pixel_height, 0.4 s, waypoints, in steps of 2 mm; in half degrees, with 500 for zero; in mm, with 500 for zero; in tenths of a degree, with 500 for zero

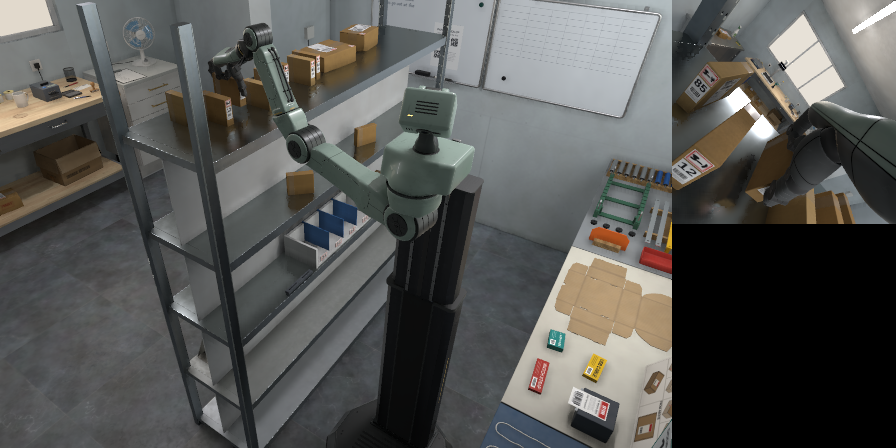R -357 583 1609, -6 94 35, -85 -23 47, 74, tips 15 1 150, 27 50 77, 4 138 148, -13 45 71. Base. Camera 1440, 0 58 81, 100 -1 0

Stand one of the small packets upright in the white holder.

R231079443511515497485t500510501i500499501m500492502r500500501 B500500500
